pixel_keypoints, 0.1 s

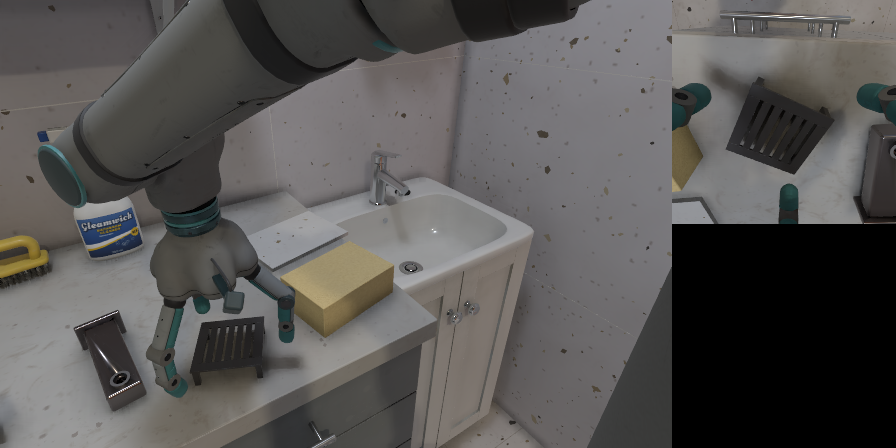R -151 150 542, 3 84 54, -100 5 -3, 144, tips 0 -83 179, 72 42 179, -65 45 181. Camera 1366, -3 -87 -49

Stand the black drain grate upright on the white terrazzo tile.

R363535523442633522320647516t500499500i500500500m494497498
